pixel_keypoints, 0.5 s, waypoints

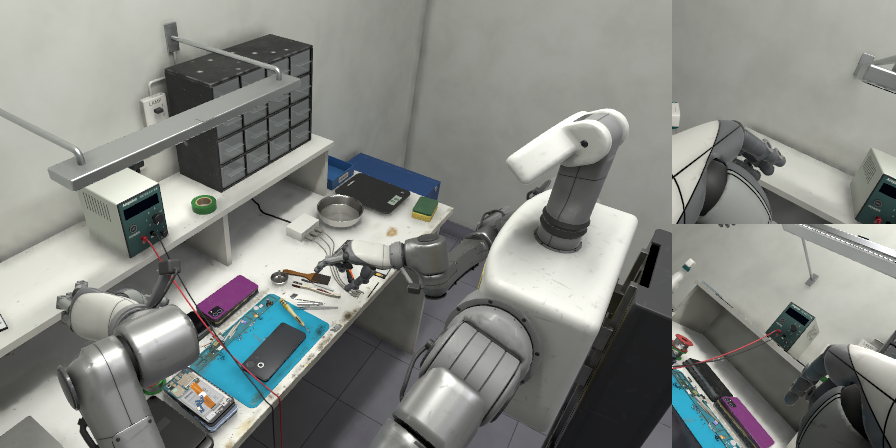R -4 128 1210, -63 55 54, -77 -55 -33, 50, tips 11 5 134, 16 96 135, 7 47 80, -11 43 71. L -330 108 791, -9 -3 100, 99 9 9, 104, tips 9 10 133, 25 -112 135, 7 -113 135, -11 -113 131. Camera 964, 5 -81 -59

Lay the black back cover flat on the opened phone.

R533539502509588502489568502t501501500m500500500r500500499 L257626500
